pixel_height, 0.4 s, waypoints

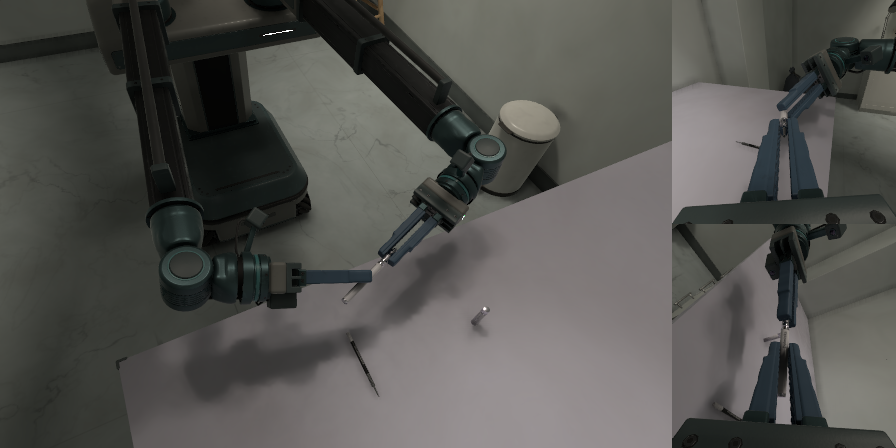R 79 516 277, 97 20 16, 25 -86 -45, 9. L 125 509 313, -68 17 -71, -73 -7 69, 8. Camera 643, 7 81 58, 100 -8 0

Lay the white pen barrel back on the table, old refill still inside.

R359275129499500500491 L390253134572482574515
